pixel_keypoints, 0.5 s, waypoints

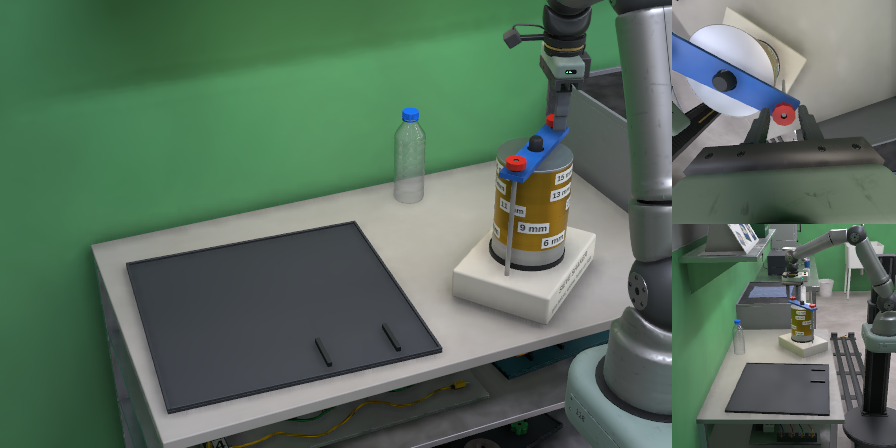R 379 -184 1750, 2 86 52, -6 -51 86, 41. Camera 1761, -2 -86 -51

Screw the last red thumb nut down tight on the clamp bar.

R724241500732348503704331497
